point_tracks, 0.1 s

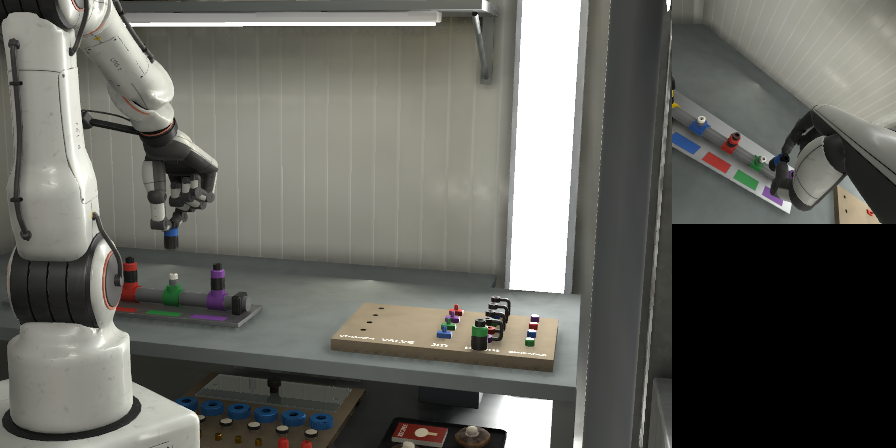R -292 12 1575, 0 98 18, 27 -18 95, 7, tips 24 46 154, 26 85 157, 9 64 89, -15 61 80, -31 60 72. Base. Camera 472, 1 -98 -19
0: (168.8, 162.9, 1.554)
1: (167.9, 231.2, 1.563)
2: (174.7, 228.5, 1.588)
3: (0.024, 0.046, 0.154)
4: (0.026, 0.085, 0.157)
5: (0.009, 0.064, 0.089)
6: (-0.015, 0.061, 0.080)
7: (-0.031, 0.060, 0.072)
base: (0.000, 0.000, 0.000)

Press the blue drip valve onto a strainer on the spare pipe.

0: (139.5, 155.3, 1.577)
1: (139.1, 222.3, 1.590)
2: (144.4, 220.4, 1.609)
3: (0.025, 0.056, 0.150)
4: (0.027, 0.076, 0.153)
7: (-0.030, 0.059, 0.073)
